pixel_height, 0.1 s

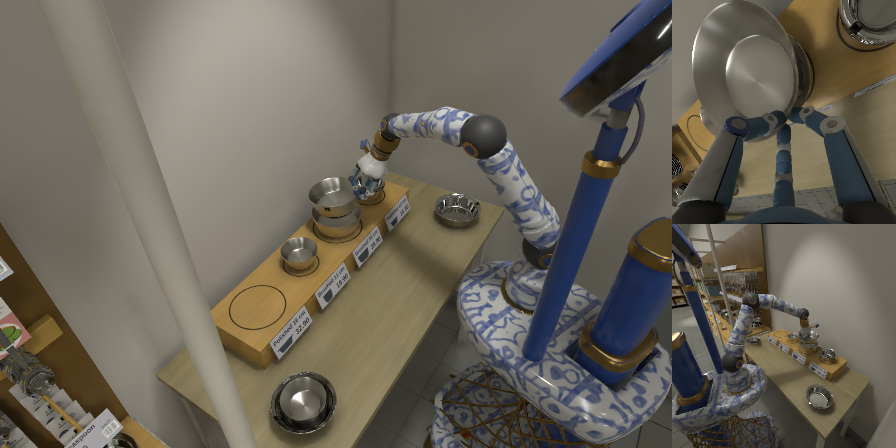R 26 876 1184, -39 92 6, 91 40 -14, 8, tips 0 -7 145, 12 7 148, -13 7 148. Camera 1107, -4 65 76, 100 5 0

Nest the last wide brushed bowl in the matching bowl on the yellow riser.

R359192228500500502492t500516490i494487494m508487493
